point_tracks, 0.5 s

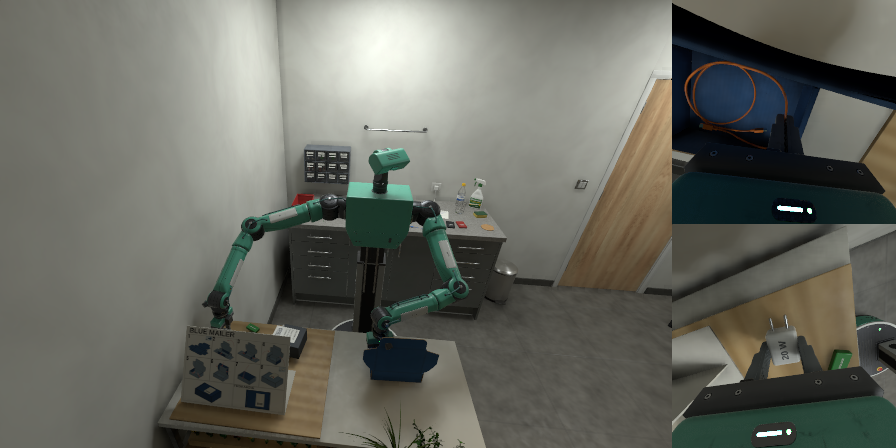R -523 514 1468, -2 87 49, 26 -47 84, 39. L 187 582 1360, -1 93 37, -100 1 -5, 2. Base. Camera 2122, 2 -87 -49
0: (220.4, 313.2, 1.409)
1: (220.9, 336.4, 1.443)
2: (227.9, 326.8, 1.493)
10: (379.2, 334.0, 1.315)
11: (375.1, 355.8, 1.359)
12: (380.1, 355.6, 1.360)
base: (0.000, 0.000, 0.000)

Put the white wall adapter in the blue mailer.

0: (238.6, 303.1, 1.361)
1: (239.2, 326.9, 1.398)
2: (244.9, 318.3, 1.443)
10: (379.9, 342.9, 1.334)
11: (375.5, 362.2, 1.388)
12: (379.9, 362.3, 1.387)
